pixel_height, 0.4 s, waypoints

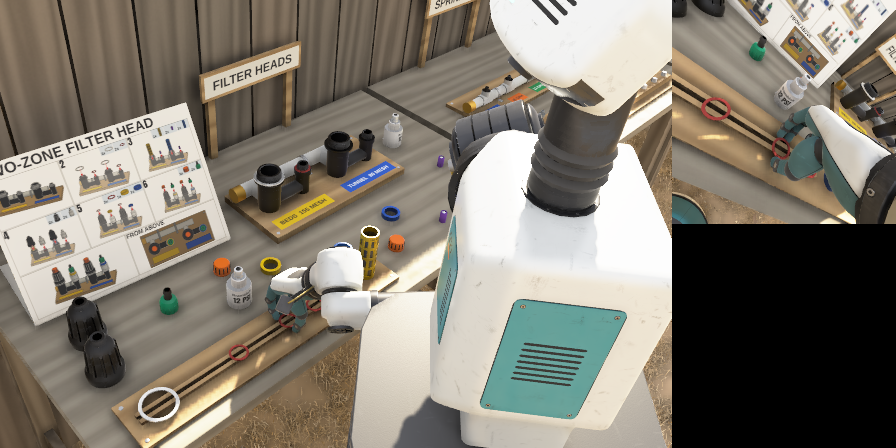R -29 963 852, 0 100 0, -69 0 72, 32, tips 15 24 125, 24 70 125, 6 71 125, -10 40 63, -22 39 57. Base. Camera 987, 4 65 76, 100 -6 0

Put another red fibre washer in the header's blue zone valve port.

R286303051500500500497t500503499i500499500m500499500r500500500l500500500 B500500500
